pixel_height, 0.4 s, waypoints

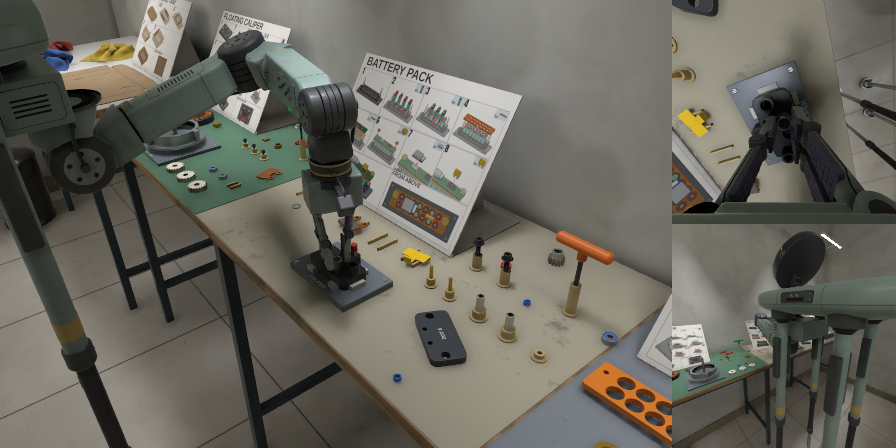R -27 507 748, 0 100 0, -96 0 -27, 18. Base. Camera 572, -3 52 86, 100 5 0

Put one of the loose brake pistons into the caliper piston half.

R336256056500500500492 B500500500
